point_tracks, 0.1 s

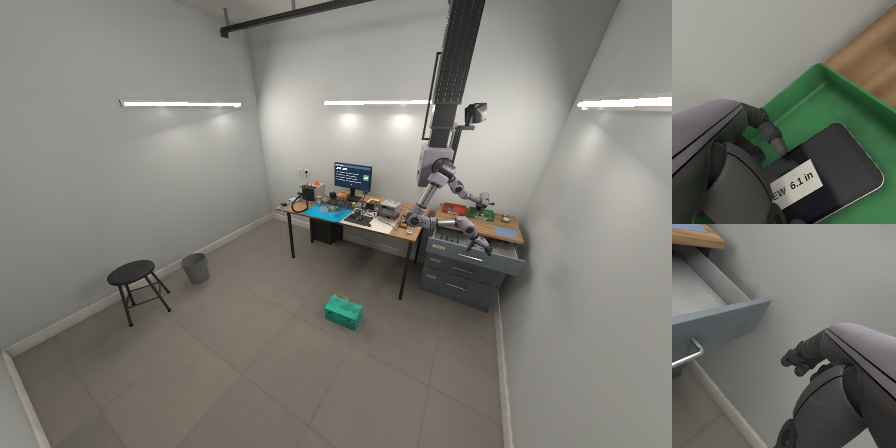R 930 179 1455, 8 84 54, 98 2 -19, 96, tips 15 -12 123, 26 105 124, 5 106 125, -16 106 122, -40 102 103. L 1375 -98 2107, 0 89 47, -54 39 -74, 39, tips 13 -9 116, 24 -82 115, 5 -45 63, -12 -42 56, -28 -40 51. Base. Camera 1731, 0 -88 -47
0: (481.1, 235.5, 1.390)
1: (466.6, 249.9, 1.465)
2: (486.0, 250.6, 1.444)
3: (0.015, -0.012, 0.123)
4: (0.026, 0.105, 0.124)
5: (0.005, 0.106, 0.125)
6: (-0.016, 0.106, 0.122)
7: (-0.040, 0.102, 0.103)
10: (483.1, 201.0, 2.052)
11: (479.0, 213.9, 2.085)
12: (479.3, 211.7, 2.129)
13: (0.013, -0.009, 0.116)
14: (0.024, -0.082, 0.115)
15: (0.005, -0.045, 0.063)
16: (-0.012, -0.042, 0.056)
17: (-0.028, -0.040, 0.051)
base: (0.000, 0.000, 0.000)

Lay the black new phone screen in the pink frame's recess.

0: (481.2, 235.5, 1.390)
1: (466.6, 249.9, 1.465)
2: (486.0, 250.6, 1.444)
10: (483.5, 199.6, 2.045)
11: (479.4, 212.2, 2.085)
12: (479.7, 210.6, 2.118)
13: (0.015, -0.022, 0.115)
14: (0.023, -0.070, 0.112)
17: (-0.027, -0.040, 0.051)
